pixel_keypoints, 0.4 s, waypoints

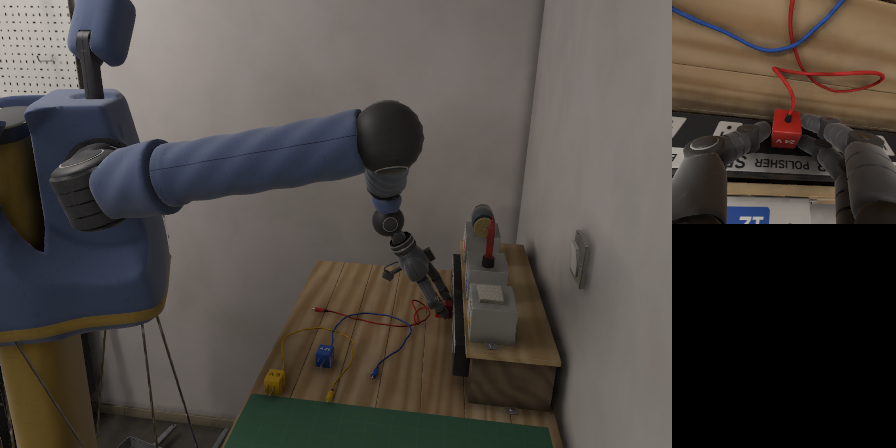R 264 204 1498, 53 81 26, 8 -36 93, 36, tips 0 -29 175, 15 31 177, -15 28 178. Base. Camera 764, 1 -94 -34

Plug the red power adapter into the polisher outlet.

R568549498593615494590599499t500497500i500500500m500503500 B500500500
